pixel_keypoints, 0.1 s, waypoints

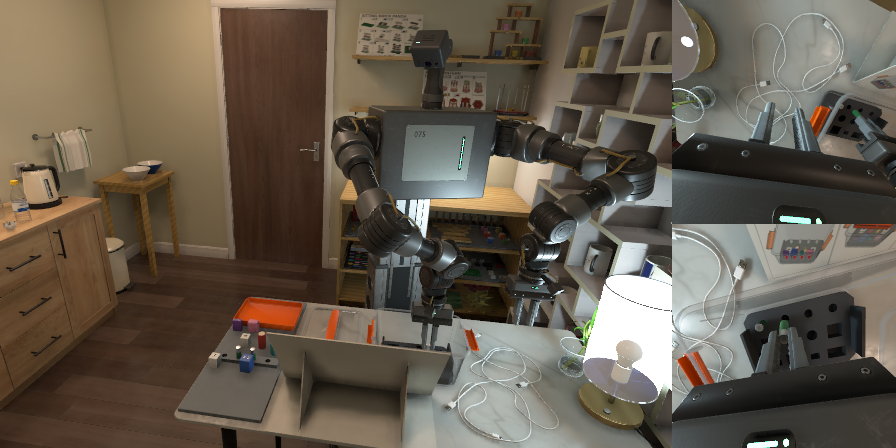R 267 349 1152, -6 98 19, -99 -9 11, 13. L 503 259 1068, -7 96 27, -100 -8 3, 26. Base. Camera 838, 3 -93 -36

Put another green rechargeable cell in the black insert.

R593629509592687506586686504 L693581499676640500693643500 B500500500
